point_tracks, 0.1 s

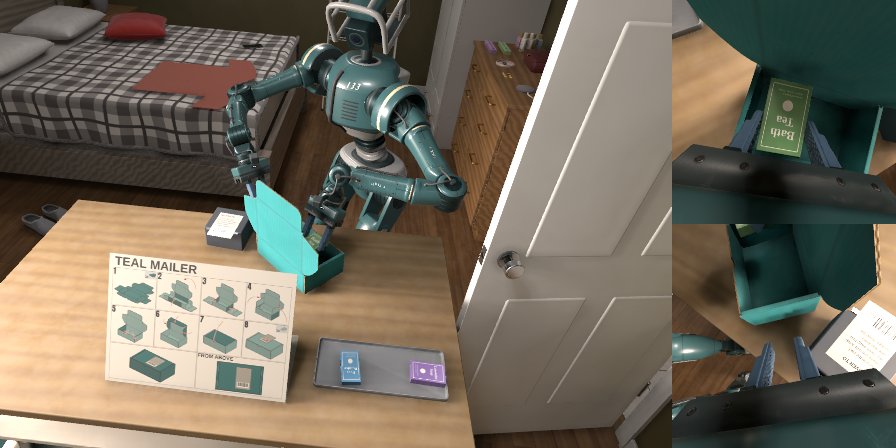R -236 -77 1457, 29 93 22, -75 37 -56, 28. L -66 49 1329, -37 89 27, -73 -46 50, 57. Base. Camera 973, 7 -79 -61
0: (247.9, 162.3, 1.431)
1: (266.9, 196.1, 1.471)
2: (254.2, 201.2, 1.444)
10: (327.5, 202.5, 1.296)
11: (302.9, 233.5, 1.348)
12: (321.8, 246.3, 1.309)
base: (0.000, 0.000, 0.000)

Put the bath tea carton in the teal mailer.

10: (314.7, 195.1, 1.324)
11: (291.1, 225.2, 1.378)
12: (307.9, 237.8, 1.338)
